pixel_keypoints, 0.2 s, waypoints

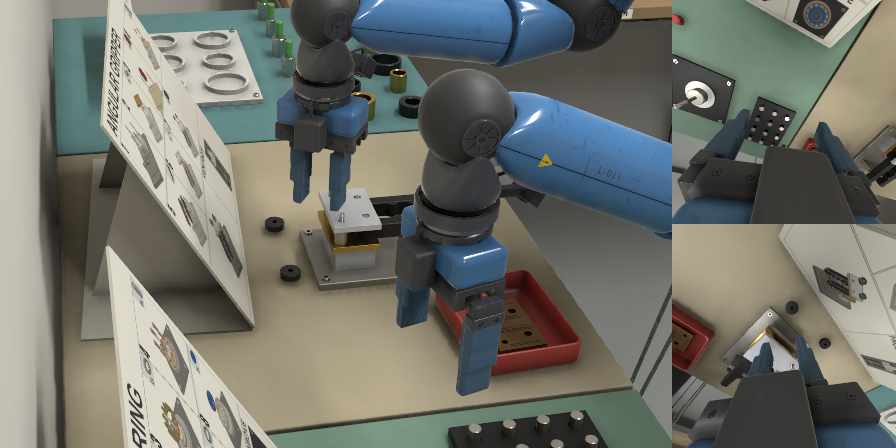R -19 -36 1317, -3 85 53, -93 -22 29, 35. L 94 106 992, -4 85 53, -45 -49 75, 94. Base. Camera 770, 4 -85 -52

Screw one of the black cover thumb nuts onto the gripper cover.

R467342497481493491450464504 L616506500 B500500500
